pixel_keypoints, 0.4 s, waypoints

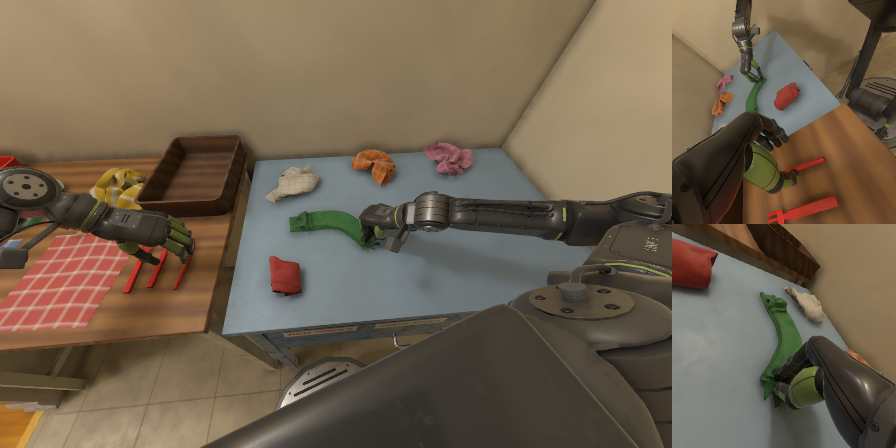R 89 38 652, -8 57 82, -74 -58 33, 0, tips 16 33 124, 21 48 125, 3 48 125, -13 47 122, -27 49 110. L -359 75 500, 0 62 78, -99 12 -10, 44, tips 15 -17 124, 21 -76 126, 4 -76 125, -13 -77 122, -28 -79 109. Base. Head -22 52. Camera 1374, 0 -61 -79

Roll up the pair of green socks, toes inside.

R540481501532522503530518499t505544476i497475487m502486493r500500500l500501500 L296498500317553499351547500t499500500i500500500m500500500r500500500 B500500500 E501500
